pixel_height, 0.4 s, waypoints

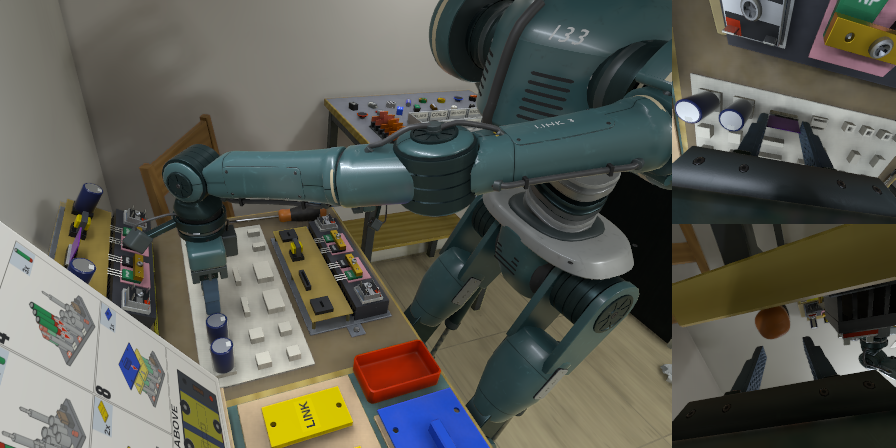R -18 473 806, -98 6 -21, 21 0 -98, 52. L -163 488 512, 0 100 0, -35 0 94, 44. Base. Camera 534, 4 56 83, 100 -6 0

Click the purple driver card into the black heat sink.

R312193061 L209292048500500500490 B500500500
